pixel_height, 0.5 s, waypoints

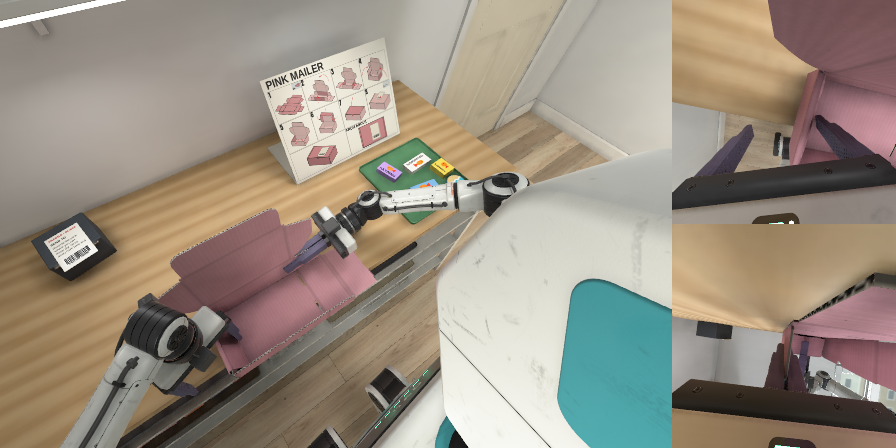R -97 699 330, -79 24 -56, 57 -1 -82, 2. L -232 707 115, 1 100 0, 56 -1 83, 115. Base. Camera 744, 2 84 54, 100 -3 0

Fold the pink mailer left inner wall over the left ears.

R287266043500500500498 L207354033500539501499 B500500500
